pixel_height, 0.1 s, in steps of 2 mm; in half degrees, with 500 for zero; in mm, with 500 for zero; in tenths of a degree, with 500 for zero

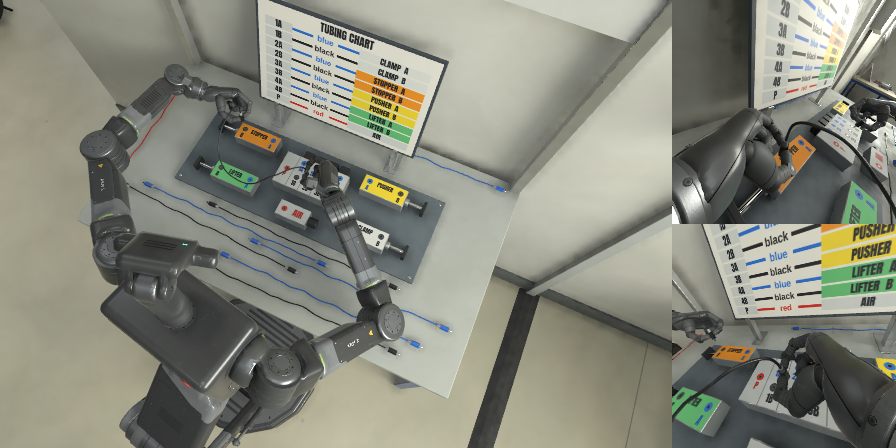R -85 1167 607, -69 64 35, 43 -4 90, 2, tips 18 34 107, 23 55 107, 6 45 62, -10 43 56, -22 42 51. L -277 1170 787, 50 55 -67, -82 4 -58, 2, tips 19 -34 107, 18 -57 107, 6 -45 62, -10 -43 55, -22 -42 50. Base. Camera 2094, 0 93 36, 100 0 0

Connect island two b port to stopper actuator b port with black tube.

R304174456503500504499t501509497i498490493m500500500r500500501l500500500 L244123454496500497498t500494497i501507496m500500500r500500500l500500500 B500500500
